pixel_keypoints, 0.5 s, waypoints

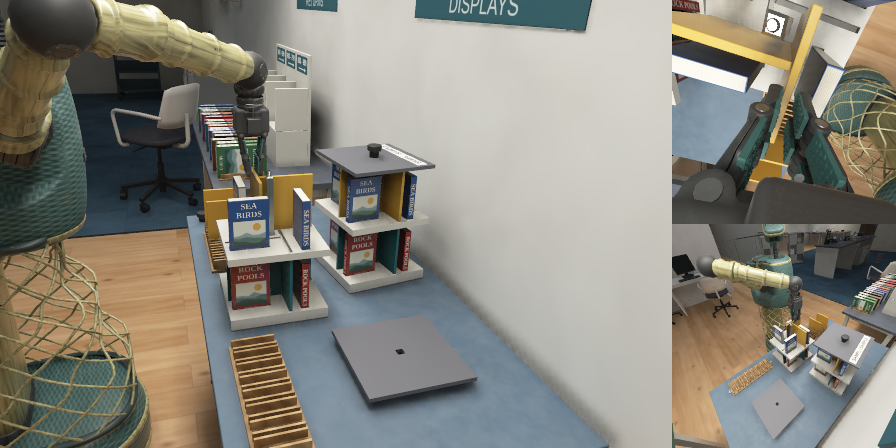R -207 -142 1280, -2 92 40, -95 11 -30, 14. Base. Camera 725, 4 -92 -39

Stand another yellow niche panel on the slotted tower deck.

R404325545412392550399396538 B500500500
